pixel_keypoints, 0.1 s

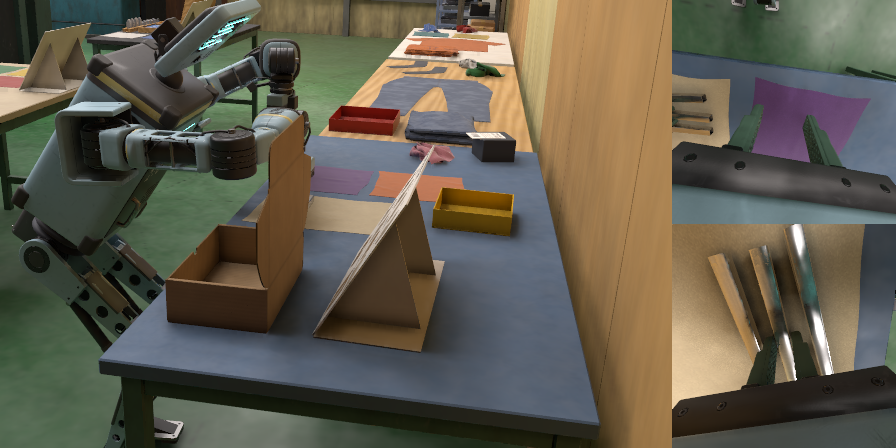R -116 -55 2025, -3 94 33, -98 -9 16, 20. L -156 -253 2220, -4 94 35, 27 -32 91, 50. Base. Camera 662, 3 -94 -34

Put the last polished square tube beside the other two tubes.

R455400500463468500446466500 L445303500 B500500500
